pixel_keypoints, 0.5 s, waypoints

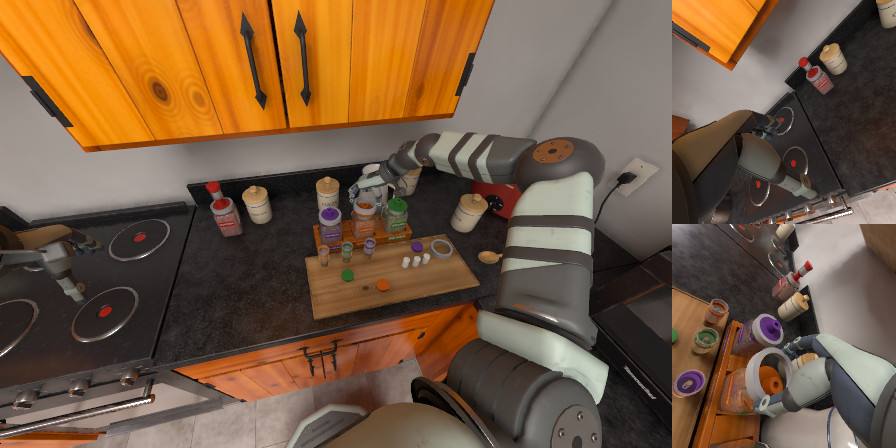R 90 -65 718, 0 68 73, -93 -26 24, 66, tips 12 -1 105, 20 77 105, 5 77 105, -9 36 46. L -389 72 367, 0 68 73, 43 66 -62, 81, tips 13 10 103, 18 -89 104, 3 -89 105, -11 -90 102. Base. Camera 668, 0 -68 -73

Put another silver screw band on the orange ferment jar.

R532414530540467531518459524t501524500i499487500m500490499r500500500 L176487498 B500500500
